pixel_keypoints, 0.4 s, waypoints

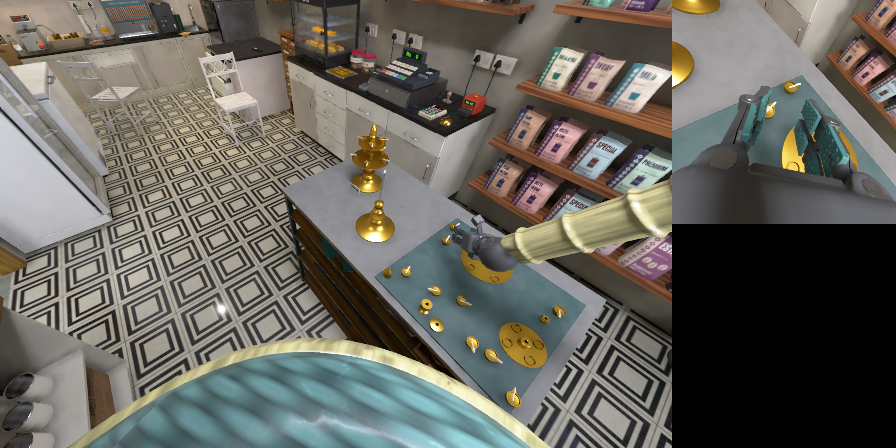R 435 37 854, 13 -17 98, 99 12 -11, 42. Base. Camera 1645, 0 -67 -74

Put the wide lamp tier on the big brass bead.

R678553510648535508666537511 B500500500
